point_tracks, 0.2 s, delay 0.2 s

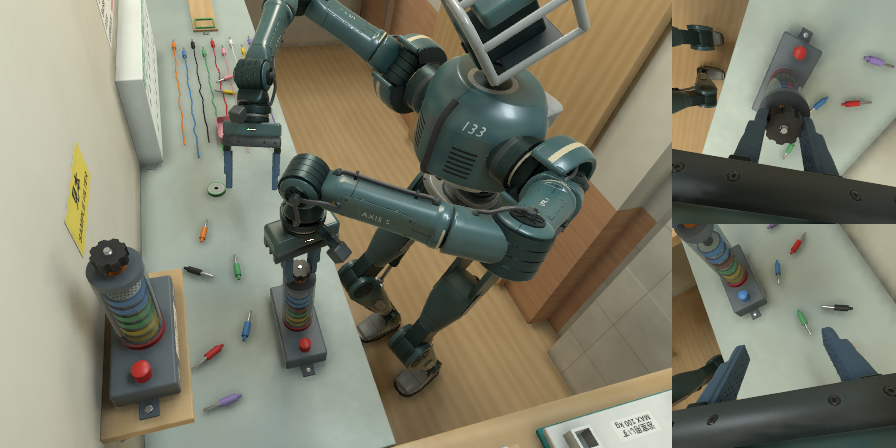R -170 -83 944, -5 98 20, -100 -3 -8, 80. L -62 79 804, -9 66 74, -87 31 -38, 34. Base. Camera 856, 9 -66 -74
0: (251.9, 121.4, 0.920)
1: (275.9, 183.0, 0.948)
2: (226.1, 180.9, 0.940)
10: (301.6, 222.5, 0.715)
11: (284.6, 274.0, 0.794)
12: (313.1, 263.2, 0.814)
base: (0.000, 0.000, 0.000)

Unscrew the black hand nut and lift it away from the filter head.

0: (252.0, 121.5, 0.920)
1: (276.0, 183.1, 0.948)
2: (226.2, 181.1, 0.940)
10: (301.6, 222.4, 0.713)
11: (297.8, 273.4, 0.796)
12: (300.3, 264.0, 0.809)
